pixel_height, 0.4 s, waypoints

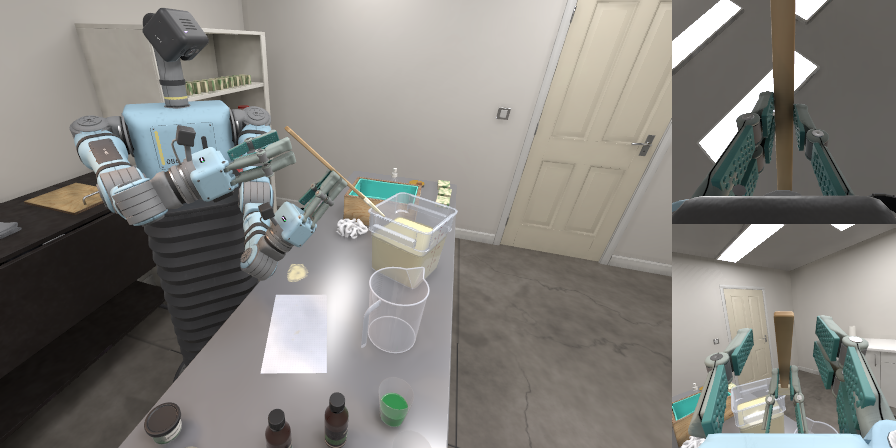R -100 162 565, 86 -29 43, 47 11 -87, 60. L -3 248 627, 64 -72 25, -47 -11 88, 19. Camera 699, 1 49 87, 100 -3 0

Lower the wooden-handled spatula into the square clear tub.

R293138546499501501500 L331179450500500500481
